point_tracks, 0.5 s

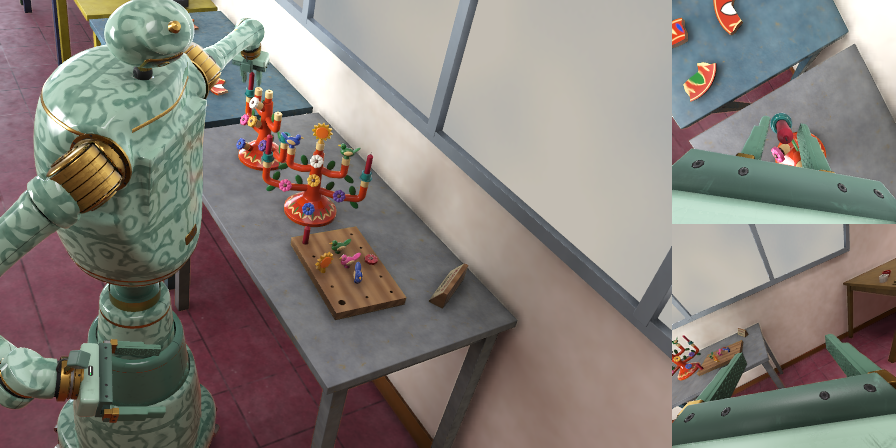R -302 261 1188, 90 11 42, 23 71 -67, 110. L -279 -477 2357, -7 54 84, 96 26 -9, 39. Base. Camera 2112, 15 -78 -61
0: (78.3, 378.1, 1.137)
1: (151.8, 347.0, 1.231)
2: (156.3, 413.9, 1.144)
10: (249.5, 51.9, 2.257)
11: (259.2, 81.1, 2.354)
12: (242.2, 76.7, 2.360)
base: (0.000, 0.000, 0.000)

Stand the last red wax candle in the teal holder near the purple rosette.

0: (78.4, 378.0, 1.137)
1: (151.9, 346.9, 1.231)
2: (156.3, 413.8, 1.144)
10: (250.6, 42.1, 2.223)
11: (260.5, 72.5, 2.320)
12: (243.6, 67.8, 2.327)
